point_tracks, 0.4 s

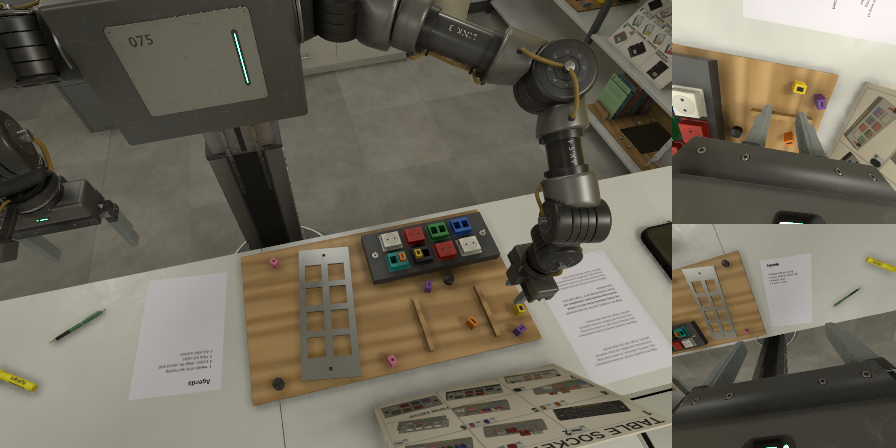R -379 33 604, 5 55 84, -98 20 -7, 110. L 405 151 876, 4 55 84, 15 82 -55, 34. Base. Camera 935, -4 -55 -84
0: (38.7, 197.7, 0.503)
1: (134.0, 235.8, 0.609)
2: (48.3, 252.5, 0.599)
10: (535.5, 265.6, 0.776)
11: (519.5, 301.0, 0.862)
12: (509.9, 279.2, 0.891)
base: (0.000, 0.000, 0.000)

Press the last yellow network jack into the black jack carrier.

0: (38.6, 197.9, 0.503)
1: (133.9, 235.9, 0.609)
2: (48.2, 252.6, 0.599)
10: (545.8, 279.6, 0.790)
11: (529.3, 313.1, 0.876)
12: (519.8, 291.1, 0.905)
